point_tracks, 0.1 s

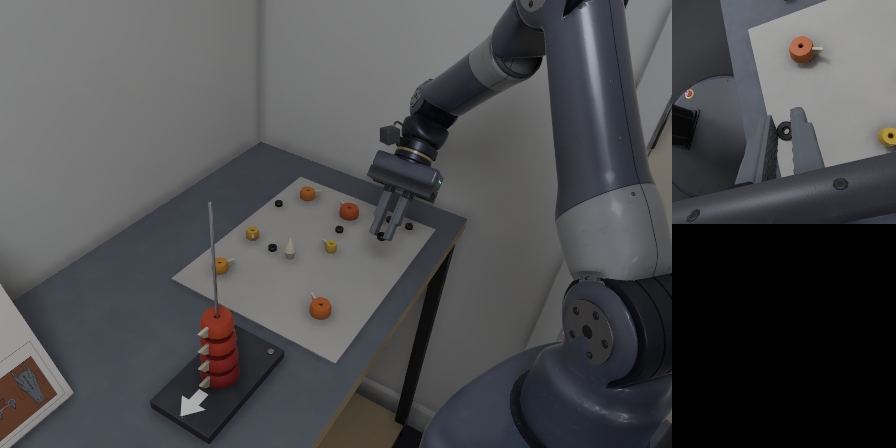R 76 11 922, -39 92 -2, -85 -36 38, 14. Base. Camera 661, 8 -80 -60
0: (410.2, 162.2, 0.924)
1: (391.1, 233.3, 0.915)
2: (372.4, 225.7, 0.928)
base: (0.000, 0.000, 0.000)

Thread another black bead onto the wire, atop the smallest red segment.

0: (400.5, 150.5, 0.880)
1: (374.7, 222.8, 0.875)
2: (363.6, 218.1, 0.883)
